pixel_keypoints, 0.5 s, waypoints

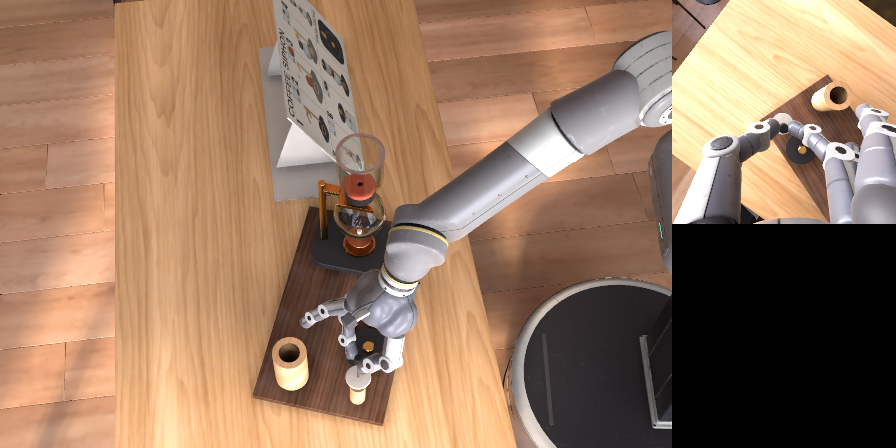R 39 215 1596, -30 71 63, -64 -64 42, 9, tips 0 -17 175, 30 101 174, 0 15 178, -30 101 174. Camera 1648, -1 -54 -84

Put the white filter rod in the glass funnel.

R552544463526624468520609467t500508497i500493503m500487495r500493503
